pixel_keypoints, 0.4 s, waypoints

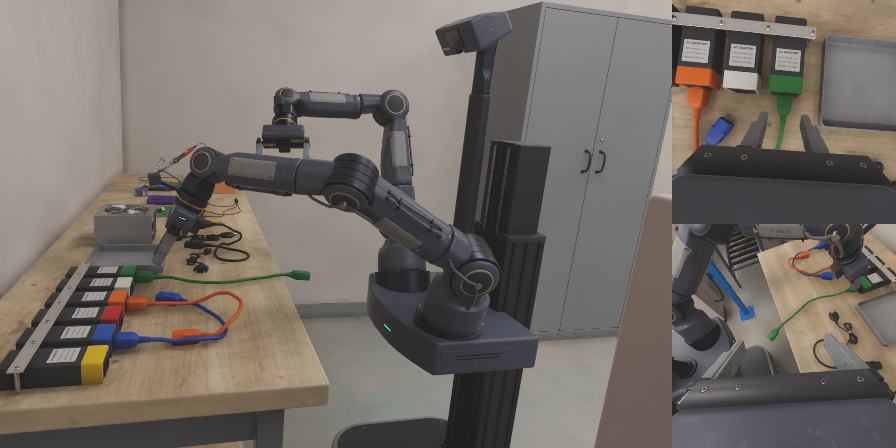R -140 -156 1310, 1 83 -55, -100 0 0, 110. L -379 67 1085, -52 85 8, -26 -24 94, 45. Camera 411, 7 -97 -23

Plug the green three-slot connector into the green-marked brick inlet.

R448359500470409500420409500 L372433497345499497344510497
